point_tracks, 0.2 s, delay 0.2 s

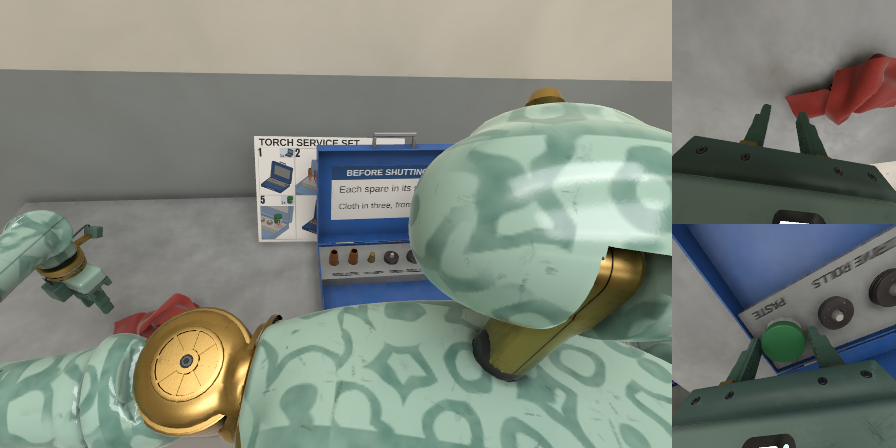R 288 75 860, -4 72 69, -99 -13 8, 63. L -504 169 664, -5 72 69, 95 26 -20, 36. Base. Camera 688, 5 -73 -69
0: (453.0, 218.0, 0.777)
1: (455.4, 252.2, 0.857)
2: (424.5, 248.1, 0.863)
10: (66.4, 267.2, 0.581)
11: (107.5, 306.8, 0.658)
12: (86.3, 298.6, 0.669)
base: (0.000, 0.000, 0.000)

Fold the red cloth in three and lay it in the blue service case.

0: (456.5, 211.5, 0.757)
1: (458.6, 247.2, 0.836)
2: (427.0, 243.0, 0.842)
10: (74.0, 274.5, 0.594)
11: (113.7, 312.9, 0.671)
12: (93.2, 304.5, 0.683)
